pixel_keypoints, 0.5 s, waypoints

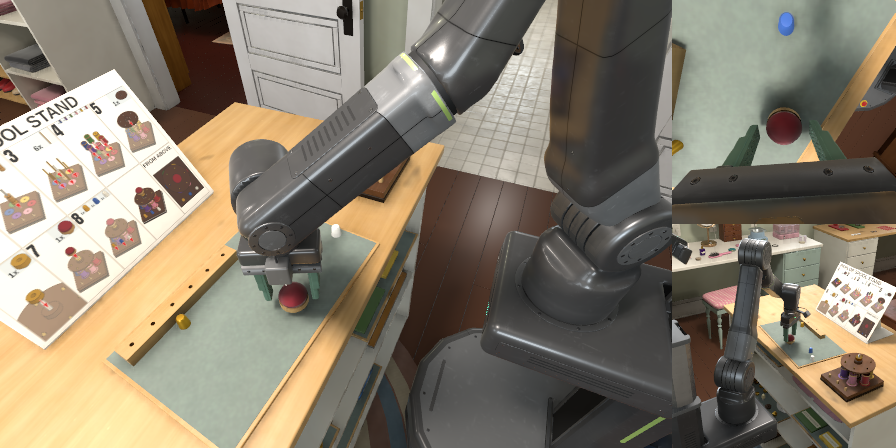R -70 106 594, 6 70 71, 100 -5 -5, 64. Base. Camera 541, -6 -70 -71

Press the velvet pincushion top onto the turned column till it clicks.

R445535527440608522474606524 B500500500
